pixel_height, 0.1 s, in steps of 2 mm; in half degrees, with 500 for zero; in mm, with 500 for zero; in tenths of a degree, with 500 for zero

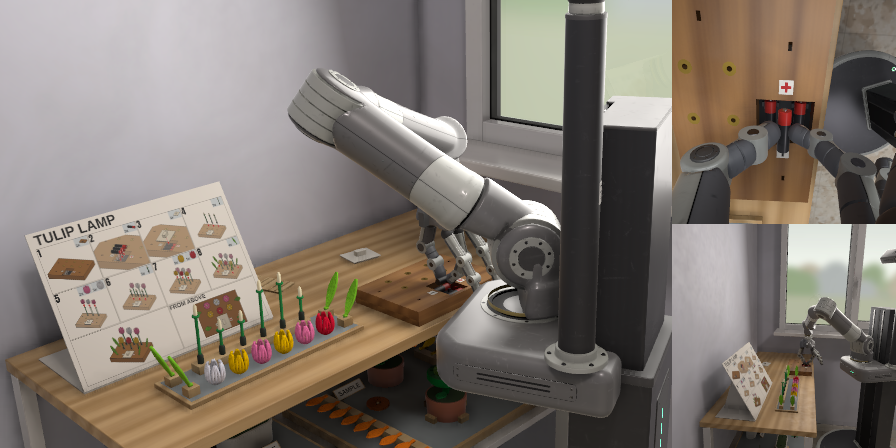R 184 742 1788, 3 100 5, 67 2 -74, 7, tips 0 -16 176, 30 113 166, 0 15 178, -30 113 166. Base. Camera 1608, -2 33 94, 100 6 0

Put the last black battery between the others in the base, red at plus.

R445271432503499497493t500505498i500500500m500492497r500500499 B500500500
